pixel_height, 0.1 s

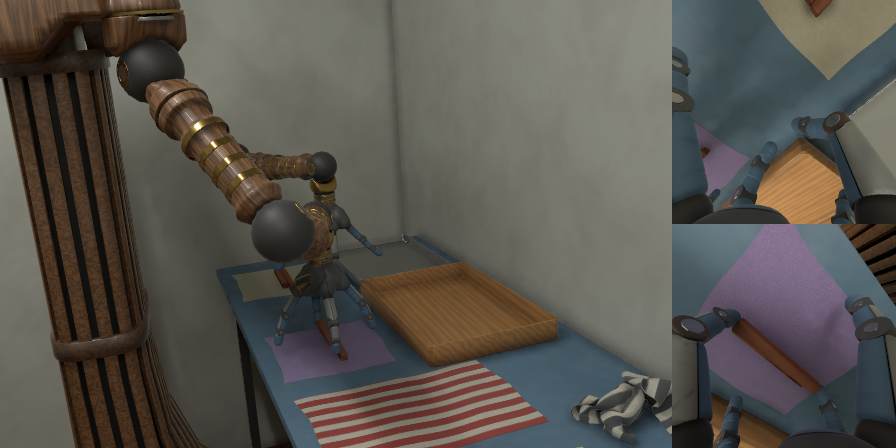R -79 681 1534, 0 100 0, -25 0 97, 155, tips 0 -91 179, 116 0 177, 0 83 179, -116 0 177. L -66 616 1839, 0 100 0, -25 0 97, 36, tips 0 28 179, 146 0 158, 0 -28 179, -144 0 159. Base. Camera 725, -2 26 97, 100 8 0

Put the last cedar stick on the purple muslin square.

R325330045500500500485t500512501i500500500m500481500r500500500 L329264109500500500500t500500500i500500500m500500500r497500497 B500500500
